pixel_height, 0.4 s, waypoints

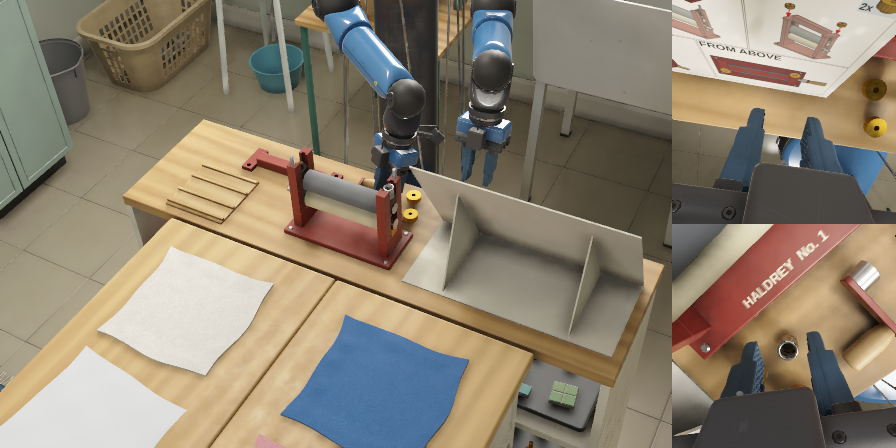R 17 1283 1445, -21 97 -13, -50 1 86, 39. L 197 1200 1390, -11 98 -18, -86 0 50, 33. Base. Camera 1342, -5 69 73, 100 7 0

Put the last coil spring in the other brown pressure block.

R386201033 L476174142500500500500 B500500500
